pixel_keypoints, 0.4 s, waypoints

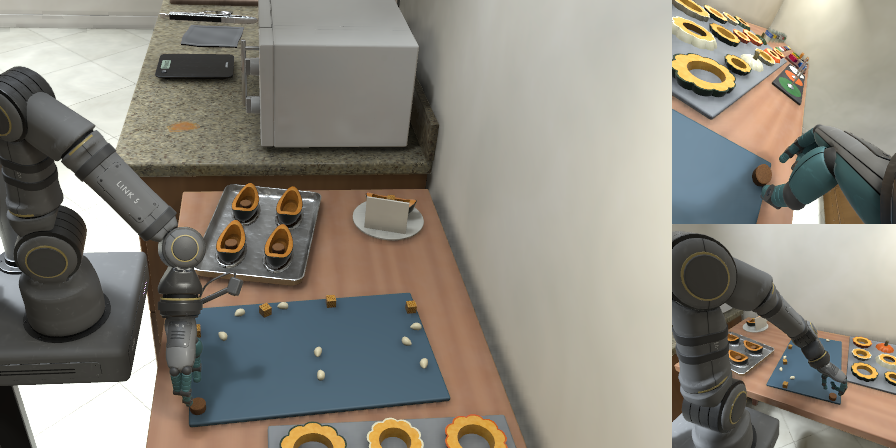R -220 251 1073, 5 82 57, -9 57 -82, 21, tips 13 16 104, 12 63 106, 5 36 62. Base. Camera 1746, 5 -82 -58

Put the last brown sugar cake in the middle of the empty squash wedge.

R349682513364753509359777516t500505500i500492500m500500499 B500500500
